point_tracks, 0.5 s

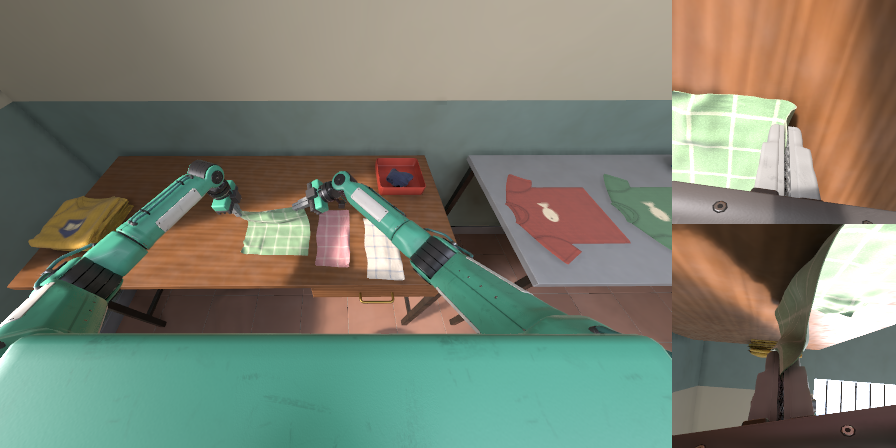R -147 -64 837, -85 32 41, 17 91 -37, 2. L -364 -42 845, 8 50 86, -1 -86 50, 2. Base. Head 0 54. Camera 1538, 0 -58 -81
0: (322.3, 193.5, 0.788)
1: (294.9, 203.1, 0.841)
2: (295.5, 208.3, 0.833)
10: (221.0, 191.7, 0.742)
11: (238.1, 209.2, 0.851)
12: (236.8, 214.1, 0.840)
base: (0.000, 0.000, 0.000)
head: (0.001, 0.948)

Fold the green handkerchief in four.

0: (323.3, 199.3, 0.781)
1: (294.9, 211.4, 0.824)
2: (296.9, 216.4, 0.821)
10: (219.2, 204.1, 0.719)
11: (237.0, 216.8, 0.834)
12: (236.1, 222.4, 0.825)
